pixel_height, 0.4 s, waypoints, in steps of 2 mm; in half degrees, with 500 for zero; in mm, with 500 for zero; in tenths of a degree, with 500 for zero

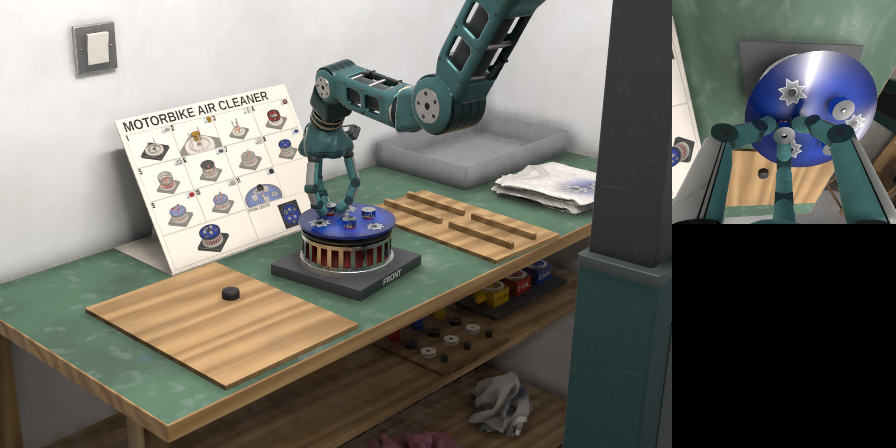R -14 621 1726, 5 99 -11, 42 -12 -90, 24, tips 0 -20 153, 17 10 153, -18 10 153. Base. Camera 1541, 0 36 93, 100 0 0

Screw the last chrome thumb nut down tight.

R329204460500594499481t500512496i485492493m515492493 B500500500
